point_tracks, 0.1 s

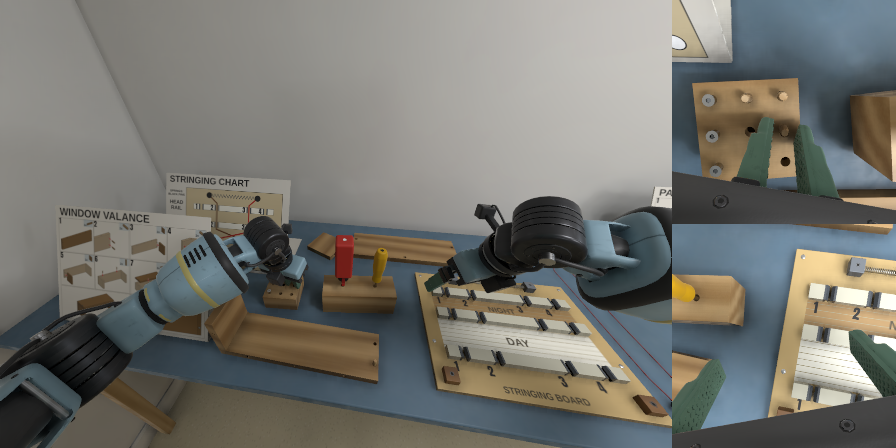R 250 117 467, -10 51 85, 97 -14 19, 110. L -119 160 614, 11 63 77, 94 20 -29, 20. Base. Camera 546, 0 -82 -57
0: (496.0, 257.2, 0.365)
1: (427.2, 284.9, 0.455)
2: (481.4, 273.4, 0.480)
10: (278.6, 259.1, 0.522)
11: (298.2, 283.2, 0.609)
12: (285.4, 279.2, 0.620)
base: (0.000, 0.000, 0.000)

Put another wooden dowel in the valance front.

10: (278.7, 259.9, 0.524)
11: (298.3, 283.8, 0.610)
12: (285.5, 279.8, 0.622)
